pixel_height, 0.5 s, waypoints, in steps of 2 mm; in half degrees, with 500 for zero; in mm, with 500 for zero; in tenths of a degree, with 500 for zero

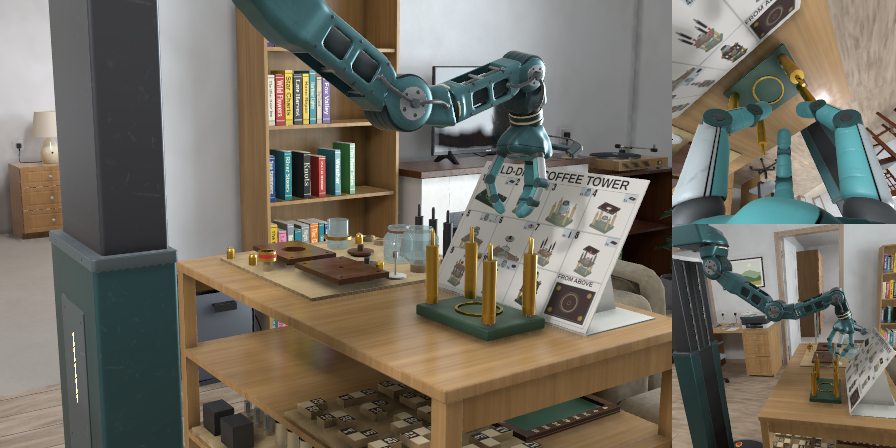R 324 237 1481, -15 96 -23, -51 -28 -81, 35, tips 0 -26 152, 22 13 152, -22 13 153. Base. Camera 1273, 0 18 98, 100 1 0

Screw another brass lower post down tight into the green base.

R531218511500510500501t500501500i500500500m501500500 B500500500
